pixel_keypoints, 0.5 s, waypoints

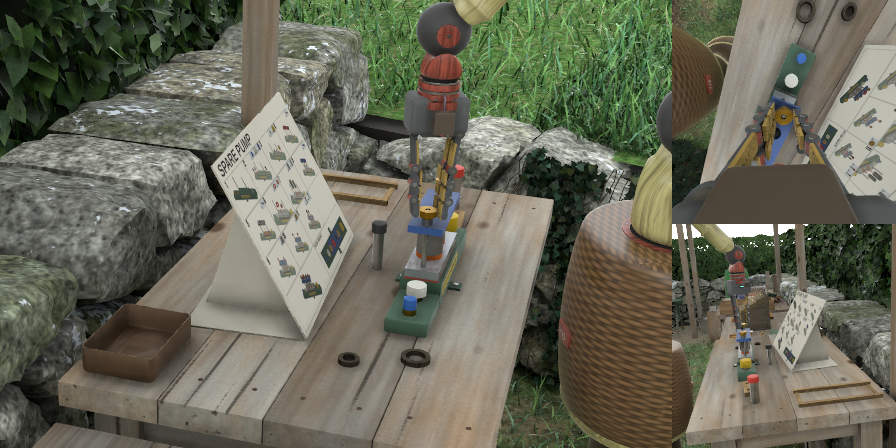R 146 -33 1773, -5 92 38, -98 2 -20, 28. Base. Camera 804, 5 -93 -38

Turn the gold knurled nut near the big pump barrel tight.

R597360500601472492580463508 B500500500
